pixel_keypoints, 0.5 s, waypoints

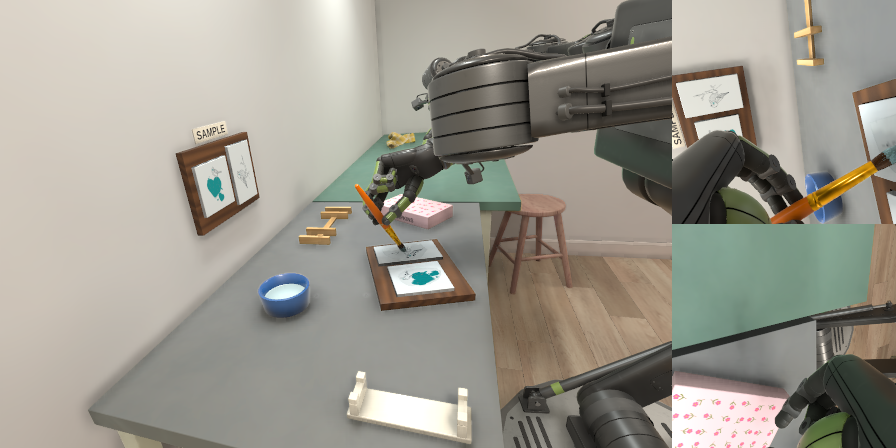R 230 -152 899, -53 81 -27, 79 58 21, 8, tips 15 30 125, 16 63 125, 7 44 75, -10 40 66, -22 39 59. L 76 -14 624, -47 82 -34, 76 17 -62, 8, tips 15 -34 125, 24 -56 125, 6 -57 125, -10 -43 56, -22 -42 51. Base. Camera 341, -11 -92 -38

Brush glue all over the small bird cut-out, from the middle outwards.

R614353500t500500500i500500500m500500500r500500500l500500500 L546401526523479532513477523t503483494i498510496m500506497r500500500l500500500 B500500500
